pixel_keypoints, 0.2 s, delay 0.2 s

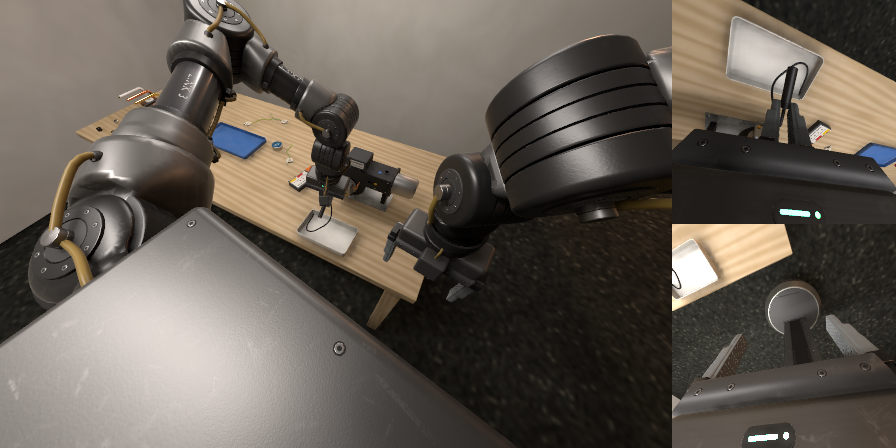R 145 85 388, 0 57 82, 80 49 -34, 110. L -32 -70 697, -10 45 89, -94 -35 7, 11. Camera 712, 0 -57 -82

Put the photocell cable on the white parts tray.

R610518499 L490452548492478550496484544
